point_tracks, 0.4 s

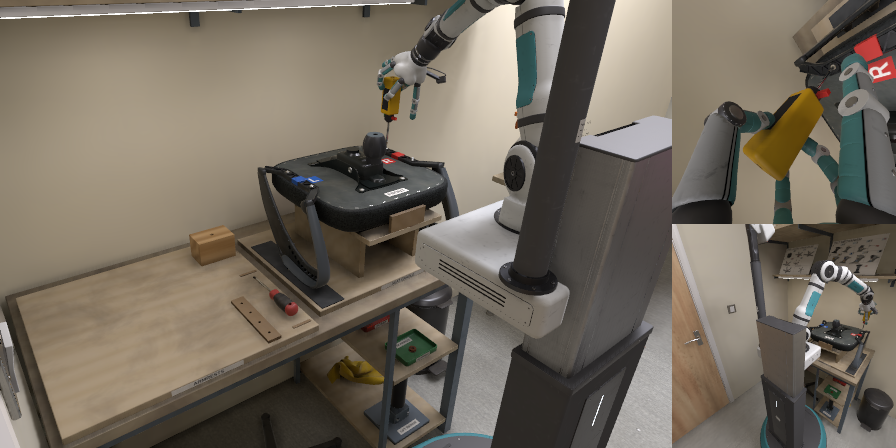R 163 -397 1532, -43 38 82, -81 25 -54, 40, tips 0 -31 144, 96 -31 142, 16 20 145, -17 20 145, -89 -29 145. Base. Camera 791, 2 -89 -46
0: (412.1, 64.0, 1.434)
1: (397.3, 88.4, 1.548)
2: (382.2, 90.6, 1.516)
3: (0.000, -0.031, 0.144)
4: (0.096, -0.031, 0.142)
5: (0.016, 0.020, 0.145)
6: (-0.017, 0.020, 0.145)
7: (-0.089, -0.029, 0.145)
base: (0.000, 0.000, 0.000)

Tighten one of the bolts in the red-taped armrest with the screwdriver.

0: (411.7, 66.2, 1.436)
1: (395.1, 91.1, 1.546)
2: (383.9, 92.7, 1.522)
3: (-0.001, 0.000, 0.128)
5: (0.020, -0.003, 0.135)
6: (-0.014, -0.004, 0.133)
7: (-0.090, -0.029, 0.145)
